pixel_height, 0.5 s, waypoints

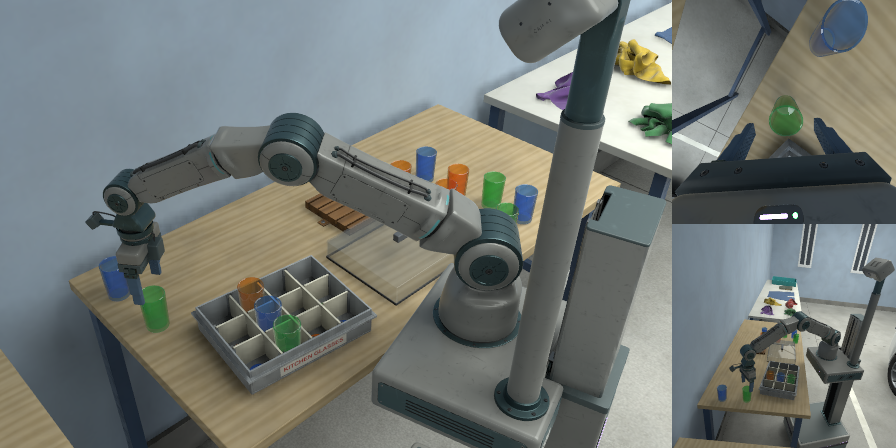R -394 956 1104, 0 100 0, 16 0 99, 84. Base. Camera 1076, -1 59 81, 100 1 0

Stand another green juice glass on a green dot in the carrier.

R151296079 B500500500
